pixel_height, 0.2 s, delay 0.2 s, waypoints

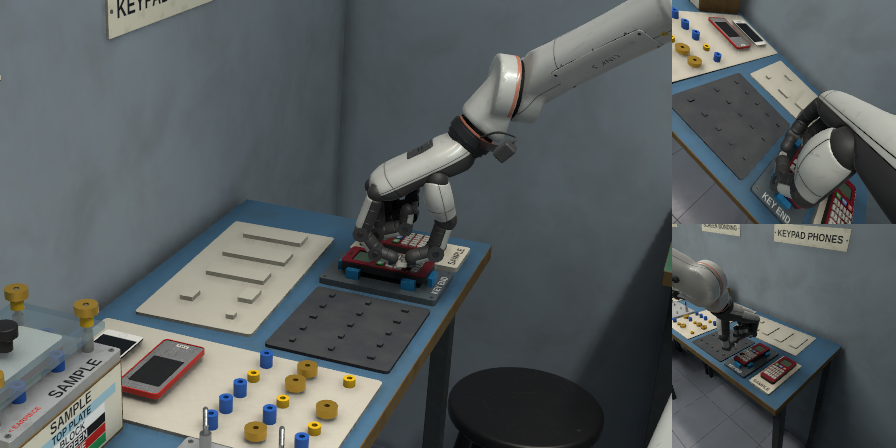R 120 650 1430, -1 100 -3, -100 0 7, 0, tips 25 51 155, 26 81 157, 9 63 92, -14 59 82, -31 58 74. Base. Camera 705, 2 38 92, 100 -5 0

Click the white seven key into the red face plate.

R402262052498444499500t500504498i500497498m500499500r500500500l501500500 B500500500
